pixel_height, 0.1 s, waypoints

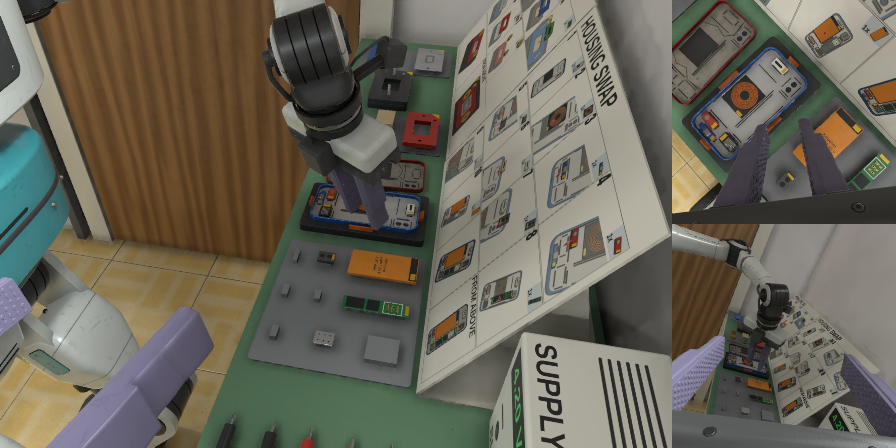R -128 230 179, 43 7 90, 87 -29 -40, 128. L 40 468 545, 24 94 22, 68 -1 -73, 33. Camera 533, 0 67 74, 100 0 0

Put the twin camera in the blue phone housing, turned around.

L337220063500449501500
